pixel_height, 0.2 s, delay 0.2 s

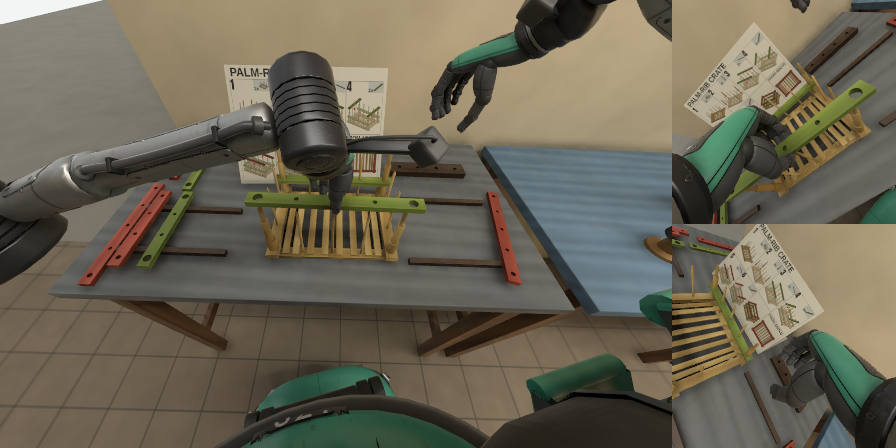R 222 199 419, 0 100 0, -55 0 84, 40, tips 14 19 124, 21 74 125, 4 74 125, -12 75 122, -28 77 109. L 10 277 272, 0 100 1, -13 1 -99, 20, tips 15 -30 124, 21 -66 125, 3 -65 125, -12 -63 122, -28 -63 109. Base. Head -14 44. Camera 465, 2 78 62, 100 -3 0

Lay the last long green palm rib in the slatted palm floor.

R449117266500500500501t500500500i500500500m500500500r500500500l500500500 L336206169498496501485t500476491i500515495m500507498r500505498l500500500 B500500500
